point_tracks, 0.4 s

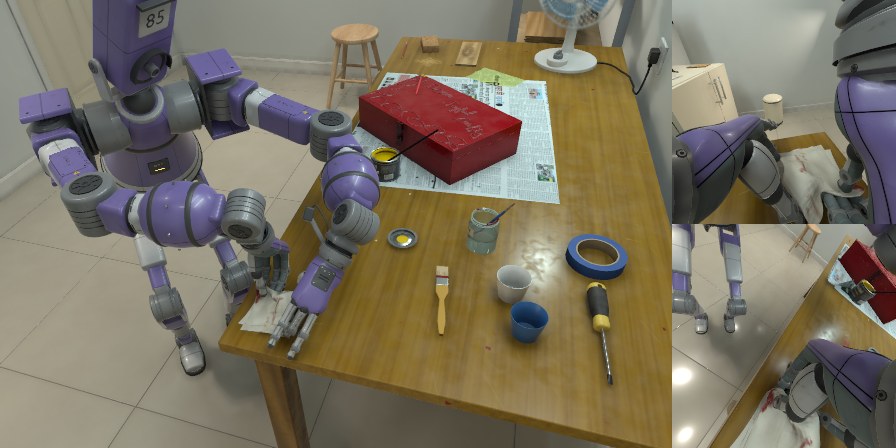R -141 129 1036, -1 93 35, 32 -33 89, 0, tips 15 34 123, 21 49 125, 4 47 125, -12 44 120. L -92 173 979, -46 62 64, 23 -61 76, 96, tips 10 7 124, 24 -132 109, 4 -78 126, -16 -134 108. Camera 767, -6 -77 -63
0: (263.5, 231.7, 0.994)
1: (263.4, 288.8, 1.027)
2: (267.7, 284.5, 1.045)
3: (0.015, 0.034, 0.123)
4: (0.021, 0.049, 0.125)
5: (0.004, 0.047, 0.125)
6: (-0.012, 0.044, 0.120)
10: (314.3, 279.1, 0.903)
11: (295.9, 292.1, 1.023)
12: (277.3, 337.0, 0.935)
13: (0.010, 0.007, 0.124)
14: (0.024, -0.132, 0.109)
15: (0.004, -0.078, 0.126)
16: (-0.016, -0.134, 0.108)

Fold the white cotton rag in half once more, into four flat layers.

0: (263.4, 230.9, 0.992)
1: (263.3, 288.1, 1.026)
2: (267.6, 283.8, 1.044)
3: (0.017, 0.049, 0.118)
4: (0.020, 0.048, 0.123)
5: (0.004, 0.051, 0.123)
6: (-0.013, 0.055, 0.121)
10: (314.2, 280.6, 0.904)
11: (296.0, 293.0, 1.025)
12: (277.4, 338.1, 0.937)
13: (0.009, 0.009, 0.123)
14: (0.024, -0.134, 0.107)
15: (0.003, -0.082, 0.125)
16: (-0.015, -0.134, 0.108)
